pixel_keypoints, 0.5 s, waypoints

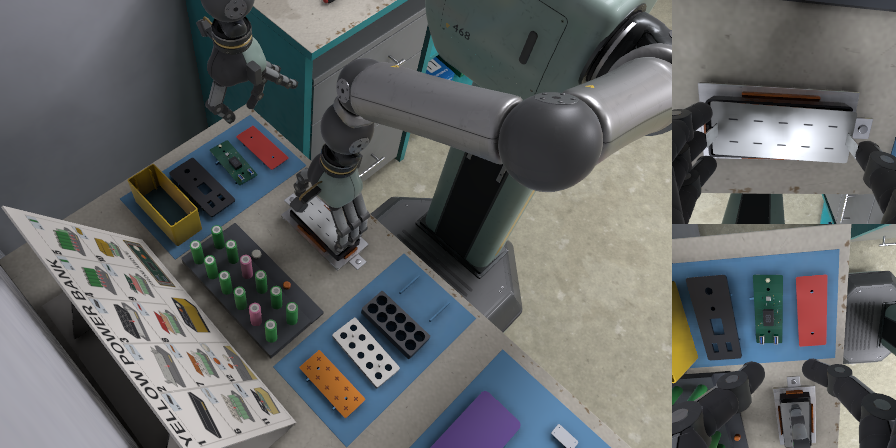R -163 -200 1059, -5 52 85, 72 -57 39, 28, tips 0 -24 145, 23 100 132, 0 22 147, -23 100 132. L -19 -18 1079, -15 52 84, -68 -67 29, 112, tips 0 64 146, 23 -61 147, 0 -66 146, -23 -61 147. Base. Camera 968, 6 -52 -85

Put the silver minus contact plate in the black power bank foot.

R398246500t500500500i500502498m500501499r500502498 L499424508466453504512519508t500496501i500499500m500505501r500499500 B500500500
